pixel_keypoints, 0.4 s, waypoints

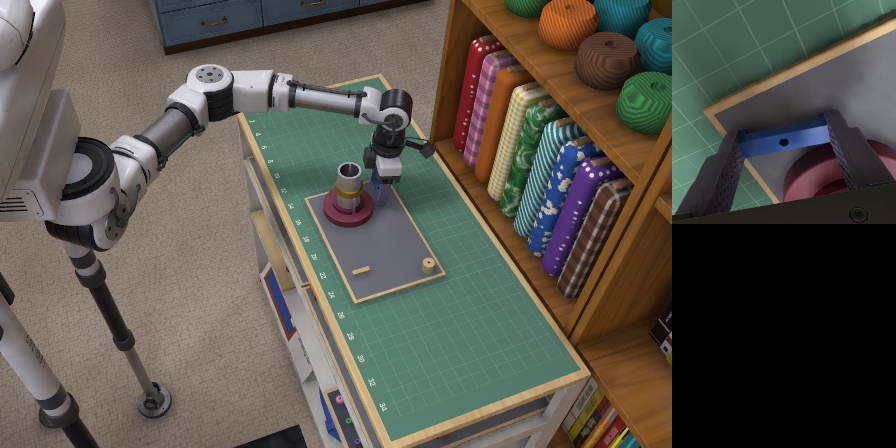R 95 -79 1477, -9 65 75, 14 76 -64, 60. Camera 1093, 1 -65 -76

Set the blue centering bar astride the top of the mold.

R546323423533374426543408429
